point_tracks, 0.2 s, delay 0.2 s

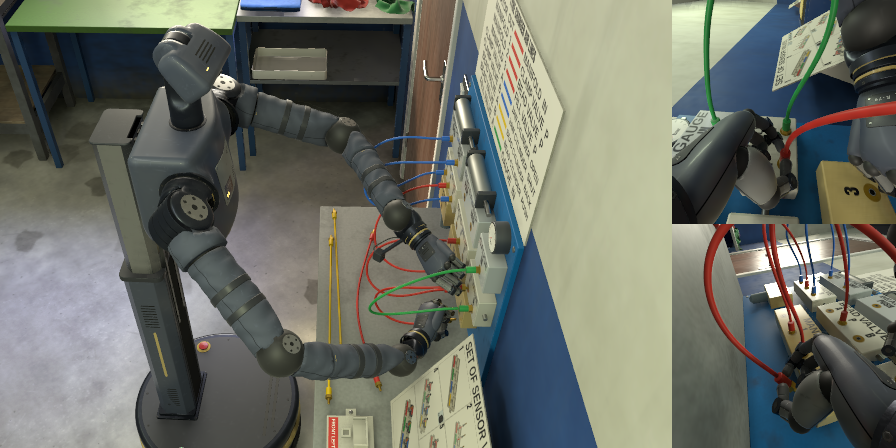R 276 237 1671, 74 16 66, -1 -97 25, 2, tips 17 34 106, 19 57 108, 7 45 62, -10 44 55, -22 42 50. L 284 146 1527, 77 59 24, 1 -39 92, 3, tips 18 -34 106, 19 -58 108, 6 -45 62, -10 -43 55, -22 -42 50. Base. Camera 2197, 1 -73 -68
0: (414.9, 315.3, 1.592)
1: (447.1, 323.4, 1.668)
2: (446.6, 314.3, 1.673)
3: (0.017, 0.034, 0.106)
4: (0.019, 0.057, 0.108)
5: (0.007, 0.045, 0.062)
6: (-0.010, 0.044, 0.055)
7: (-0.022, 0.042, 0.050)
10: (421.5, 257.1, 1.498)
11: (460.0, 285.4, 1.538)
12: (461.6, 290.3, 1.517)
13: (0.018, -0.034, 0.106)
14: (0.019, -0.058, 0.108)
15: (0.006, -0.045, 0.062)
16: (-0.010, -0.043, 0.055)
17: (-0.022, -0.042, 0.050)
base: (0.000, 0.000, 0.000)

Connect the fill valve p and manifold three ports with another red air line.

0: (419.4, 312.6, 1.579)
1: (451.7, 320.5, 1.656)
2: (451.2, 312.3, 1.661)
3: (0.018, 0.042, 0.103)
4: (0.020, 0.048, 0.102)
5: (0.007, 0.044, 0.063)
7: (-0.022, 0.043, 0.050)
10: (422.5, 257.1, 1.499)
11: (460.9, 285.7, 1.538)
12: (462.3, 290.0, 1.519)
13: (0.019, -0.049, 0.098)
14: (0.021, -0.044, 0.099)
16: (-0.010, -0.044, 0.055)
